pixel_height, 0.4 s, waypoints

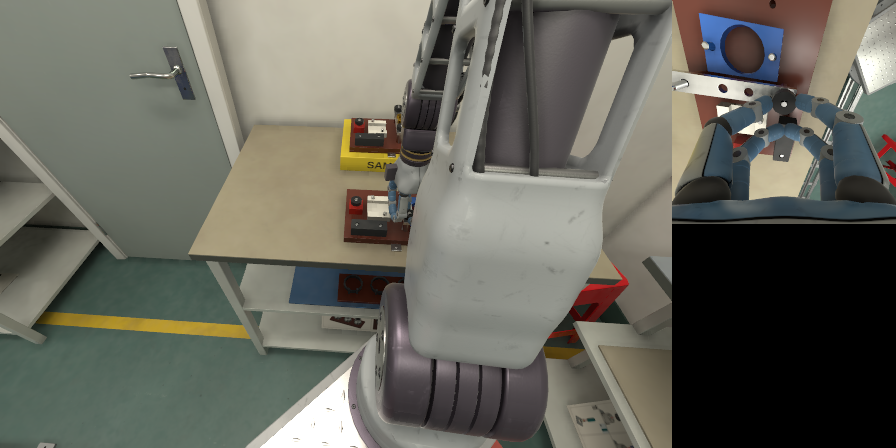R 150 468 459, 0 100 1, 11 1 -99, 23, tips 18 -19 147, 18 20 147, -18 7 143, -18 -7 143. Base. Camera 543, 0 74 67, 100 0 0

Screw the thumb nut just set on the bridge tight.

R402214075500448500504t500497500i500503500m500504500r500496500 B500500500
